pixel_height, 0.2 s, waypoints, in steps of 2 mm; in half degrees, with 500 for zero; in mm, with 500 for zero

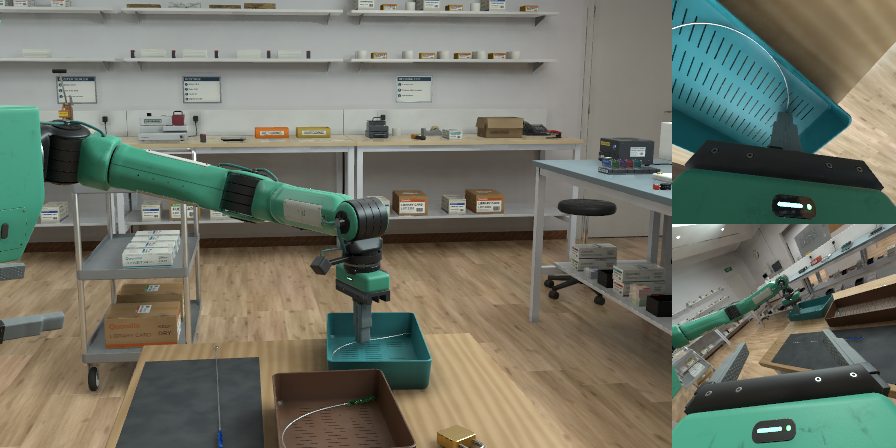R -378 263 933, 71 7 70, 64 34 -69, 110. L 47 441 1308, 2 100 2, -48 -1 88, 0. Camera 1265, 0 18 98, 100 0 0

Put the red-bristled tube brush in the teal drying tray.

R032294501
